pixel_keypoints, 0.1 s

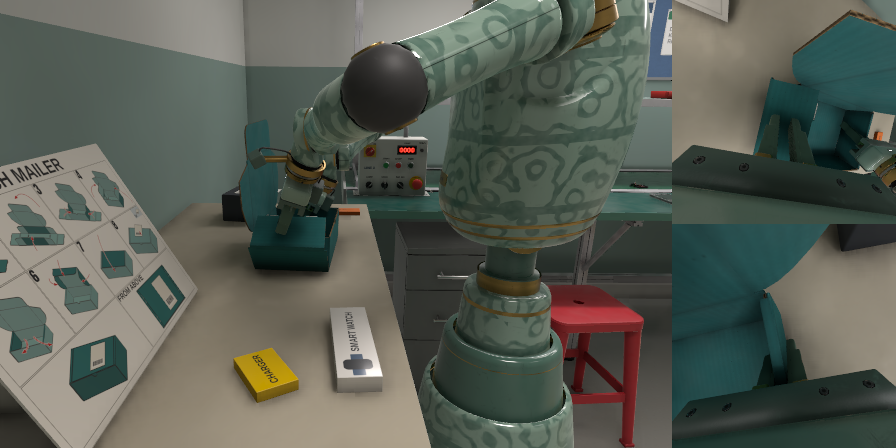R -94 13 1185, -45 84 29, 8 -28 96, 9. L -101 0 915, -34 73 59, 6 -61 79, 14. Base. Camera 361, 1 -96 -28

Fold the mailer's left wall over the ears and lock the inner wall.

R484453505459515508461512501 L466420525450484530443514491 B500500500
